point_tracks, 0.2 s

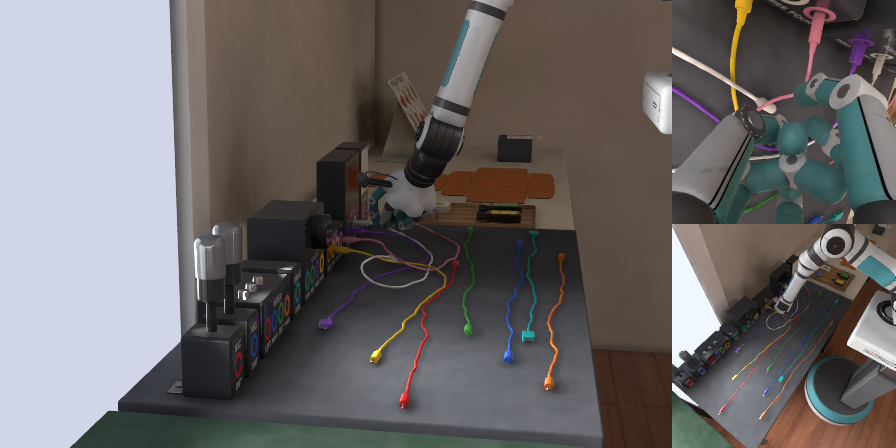R 105 8 2022, -31 63 71, 72 -33 61, 20, tips 0 11 127, 25 -8 147, 15 21 147, 13 -10 108, 22 8 84. Base. Camera 519, 0 -98 -21
0: (411.8, 186.2, 1.937)
1: (382.2, 230.6, 2.010)
2: (396.5, 223.8, 2.034)
3: (0.000, 0.011, 0.127)
4: (0.025, -0.008, 0.147)
5: (0.015, 0.021, 0.147)
6: (0.013, -0.010, 0.108)
7: (0.022, 0.008, 0.084)
base: (0.000, 0.000, 0.000)

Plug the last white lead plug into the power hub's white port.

0: (409.3, 186.6, 1.932)
1: (377.8, 232.5, 2.002)
2: (398.3, 224.0, 2.033)
3: (0.000, 0.028, 0.103)
5: (0.016, 0.021, 0.147)
6: (0.012, -0.017, 0.093)
7: (0.019, 0.006, 0.093)
